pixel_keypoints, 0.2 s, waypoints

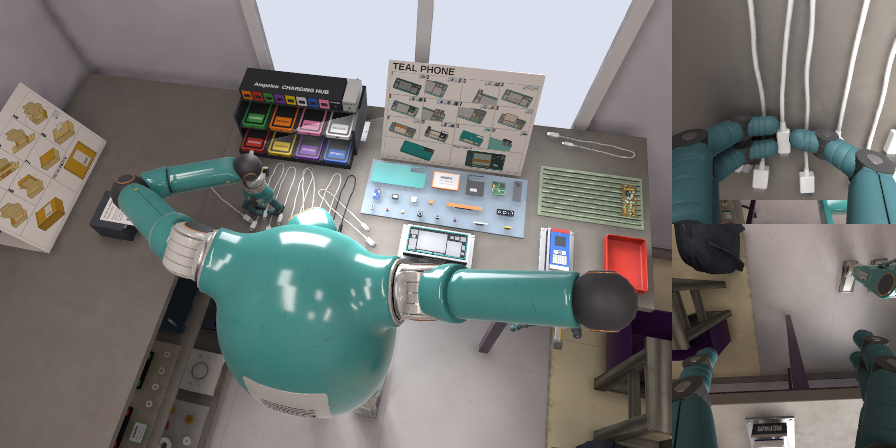R 512 256 1275, 8 47 88, -97 -15 17, 126, tips 0 -75 146, 12 74 147, -12 74 147. L -209 -34 1572, 9 49 87, 96 19 -21, 8, tips 0 13 129, 12 -12 130, -12 -12 131. Base. Camera 1348, -9 -47 -88

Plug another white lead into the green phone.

R721631500i500500500m500500500 L421450501433483502428482500t500502500i500503500m500500500
